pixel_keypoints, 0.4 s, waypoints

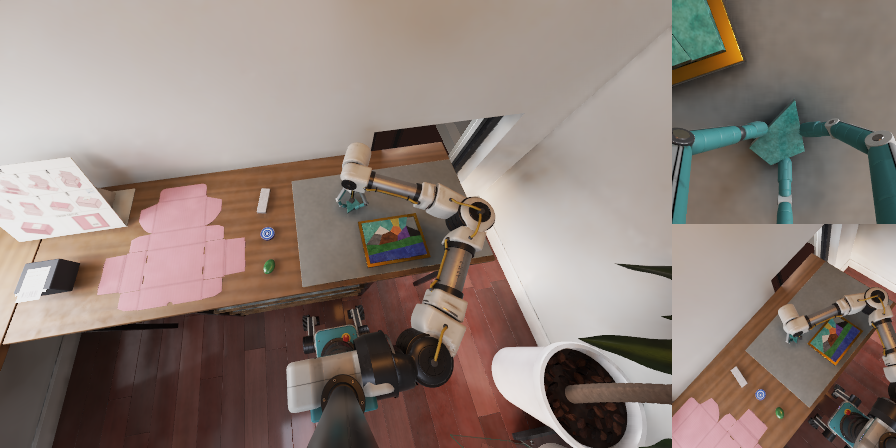R 66 -87 963, 0 40 92, -79 -57 25, 38, tips 0 -26 199, 21 13 199, -22 14 199. Base. Camera 1725, 0 -40 -92

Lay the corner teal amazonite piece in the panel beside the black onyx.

R526441450528469458518462453t500516495i482489493m519486493 B500500500
